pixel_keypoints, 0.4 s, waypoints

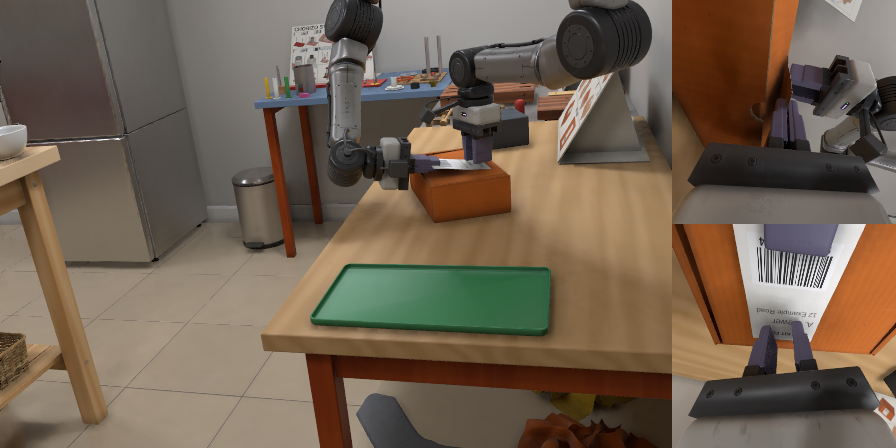R 283 -138 1335, 11 93 35, -36 -29 89, 22. L 192 -120 1333, 100 -1 9, 2 -94 -34, 0. Base. Camera 469, -12 -93 -35

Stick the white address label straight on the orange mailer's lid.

R637316502646409502634401502 L535409500595403500594414499 B500500500
